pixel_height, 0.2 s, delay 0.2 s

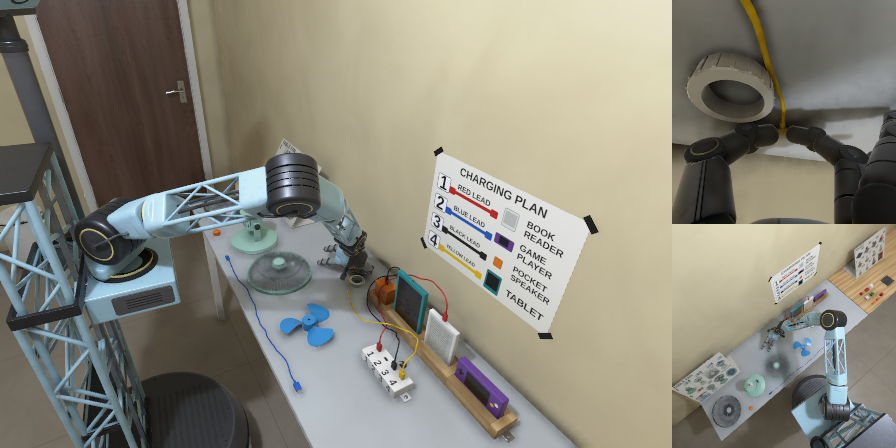R 87 933 1225, 9 85 52, -92 -13 37, 8, tips 0 -19 157, 30 125 157, 0 12 161, -30 125 157. Base. Camera 940, 1 52 86, 100 -2 0

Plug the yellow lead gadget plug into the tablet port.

R352266013500500501492t500502500i500495505m500495497r500496504
